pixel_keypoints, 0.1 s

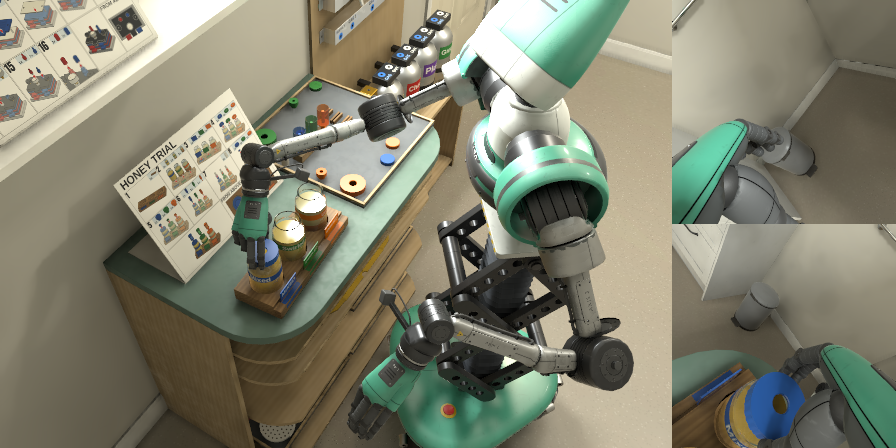R -169 61 1473, 0 67 74, -13 74 -66, 66, tips 15 6 124, 24 88 125, 6 87 126, -10 40 66, -21 39 59. L 77 333 1196, 1 68 74, 79 -45 41, 96, tips 15 12 123, 21 -106 124, 4 -106 125, -12 -107 122, -28 -104 102. Base. Camera 2083, -1 -67 -74

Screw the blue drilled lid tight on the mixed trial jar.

R421485500428520497422556504t501517499i499491500m500493498r500501498l500500498 L543717500 B500500500
